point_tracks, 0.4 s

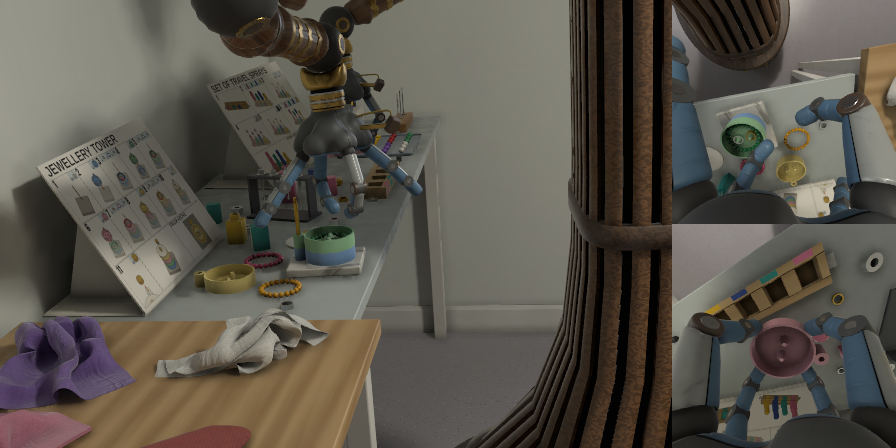R 26 -194 2219, 9 95 30, -99 12 -10, 84, tips 0 -54 178, 52 -1 178, 0 49 178, -51 -1 178. L 11 -17 1574, 13 97 18, 40 12 -91, 49, tips 0 34 164, 145 0 158, 0 -35 164, -146 0 158. Base. Camera 566, -9 -95 -29
0: (341.5, 92.7, 2.183)
1: (367.0, 139.8, 2.224)
2: (324.5, 144.7, 2.214)
3: (0.000, -0.054, 0.178)
4: (0.052, -0.001, 0.178)
5: (0.000, 0.049, 0.178)
6: (-0.051, -0.001, 0.178)
10: (332.1, 143.4, 1.552)
11: (349.9, 215.3, 1.543)
12: (333.3, 210.9, 1.606)
13: (0.000, 0.034, 0.164)
14: (0.145, 0.000, 0.158)
15: (0.000, -0.035, 0.164)
16: (-0.146, 0.000, 0.158)
base: (0.000, 0.000, 0.000)

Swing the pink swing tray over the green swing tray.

0: (336.6, 94.4, 2.070)
1: (360.7, 145.1, 2.102)
2: (321.9, 148.1, 2.109)
3: (0.000, -0.031, 0.169)
4: (0.014, 0.001, 0.162)
5: (0.000, 0.012, 0.162)
6: (-0.012, 0.000, 0.161)
10: (314.2, 162.0, 1.452)
11: (318.3, 241.2, 1.448)
12: (323.4, 230.0, 1.515)
13: (0.000, 0.035, 0.164)
14: (0.145, 0.000, 0.159)
15: (0.000, -0.035, 0.165)
16: (-0.145, 0.000, 0.158)
